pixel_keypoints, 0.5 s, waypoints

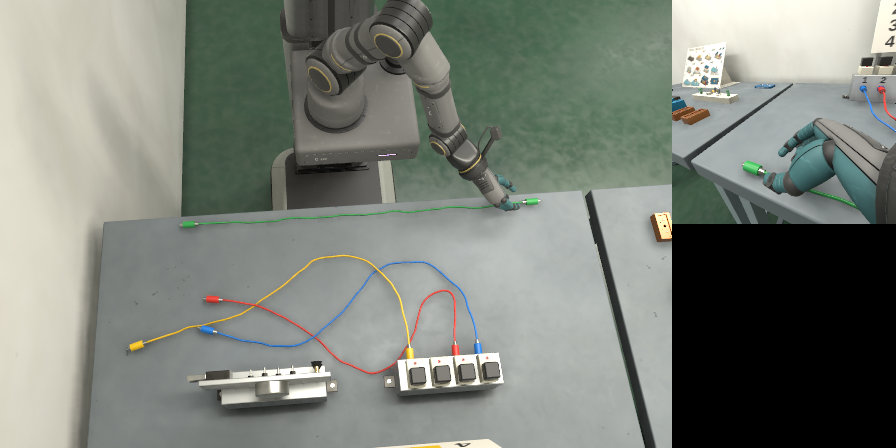R 398 -60 1366, 75 16 65, 12 92 -37, 16, tips 13 19 105, 13 60 105, 5 36 62. Base. Camera 1282, 0 -37 -93

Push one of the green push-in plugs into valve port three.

R657446517687455515690472517t500504500i500495500m500500500 B500500500
